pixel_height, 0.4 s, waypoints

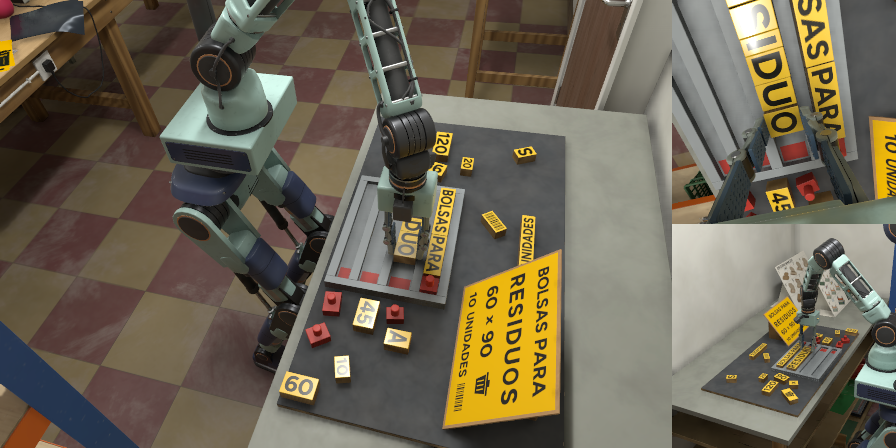R 71 806 640, 0 100 0, 96 0 -27, 43. Base. Camera 869, -6 75 66, 100 8 0

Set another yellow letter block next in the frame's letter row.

R405247057500500500491 B500500500
